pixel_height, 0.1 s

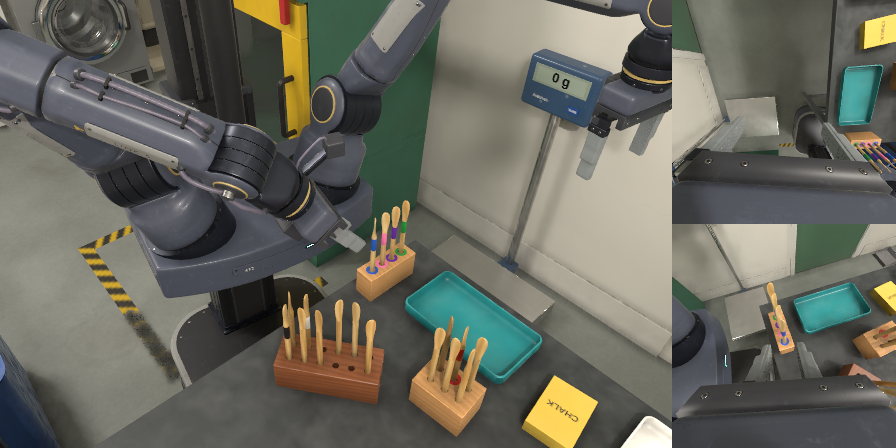R 19 520 568, 58 77 28, 44 -1 -90, 35. L 408 433 640, 0 100 0, -85 0 -52, 110. Camera 666, 0 66 75, 100 0 0

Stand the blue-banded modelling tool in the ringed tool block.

R343222172500499500540 L612156233500500500500
